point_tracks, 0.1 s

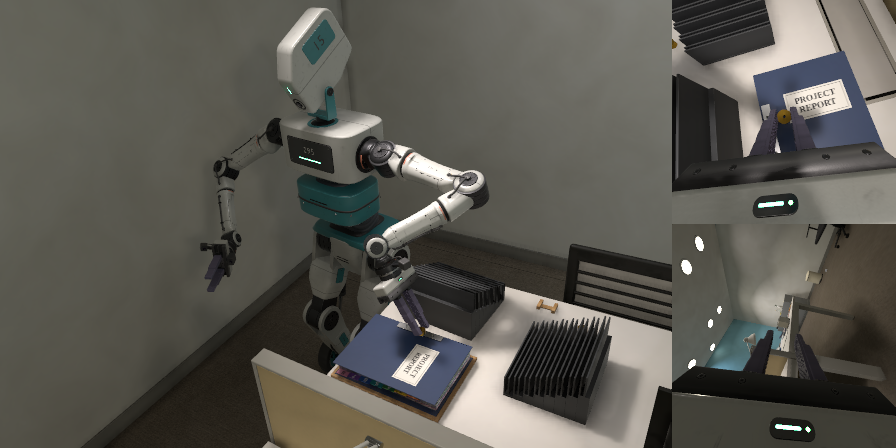R -416 193 1853, -11 51 -85, 4 86 51, 40. L 231 284 1535, 48 87 11, -66 44 -61, 24. Base. Camera 1891, -11 -86 -50
0: (219.5, 260.9, 1.955)
1: (207.9, 274.1, 1.837)
2: (210.7, 288.7, 1.868)
10: (398.7, 289.2, 1.522)
11: (414.7, 331.1, 1.522)
12: (423.9, 322.2, 1.549)
base: (0.000, 0.000, 0.000)

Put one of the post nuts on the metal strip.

0: (219.5, 260.9, 1.955)
1: (207.9, 274.1, 1.838)
2: (210.7, 288.6, 1.868)
10: (392.6, 283.8, 1.560)
11: (412.3, 321.2, 1.570)
12: (415.8, 317.1, 1.583)
